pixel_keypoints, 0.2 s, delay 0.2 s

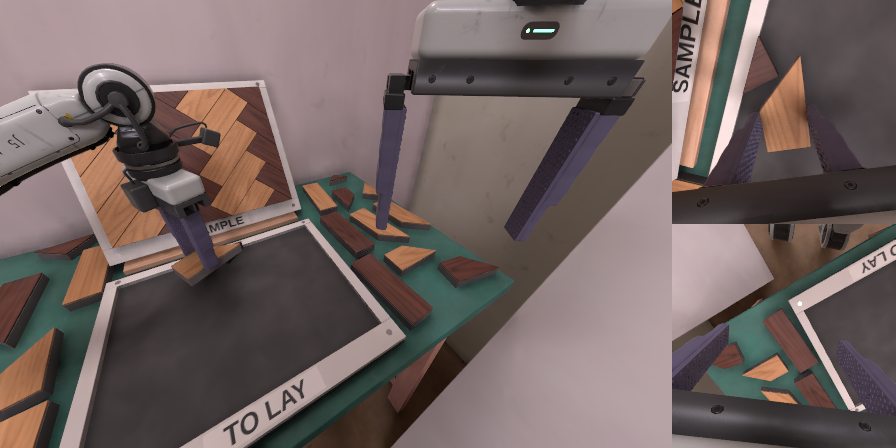R 120 -4 239, 0 80 60, -99 -8 11, 128. L -254 57 417, -1 80 60, 85 32 -42, 53. Base. Camera 373, 0 -80 -60

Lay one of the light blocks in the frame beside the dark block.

R659298500685501500541485500 L391438635421520638395512593 B500500500
